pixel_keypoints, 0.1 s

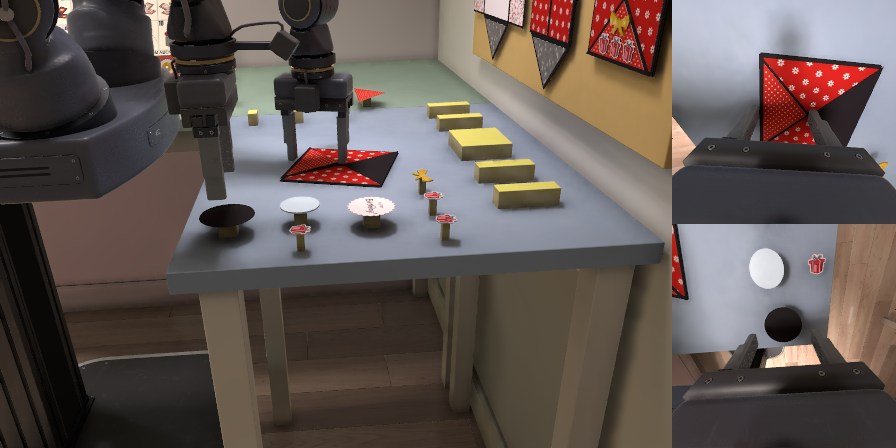R -134 -58 682, 4 90 43, 5 43 -90, 78. L -29 -111 920, 4 90 43, 97 7 -24, 71. Camera 313, -4 -90 -43

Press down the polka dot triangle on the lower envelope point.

R371270500 L472278486492396492461394482
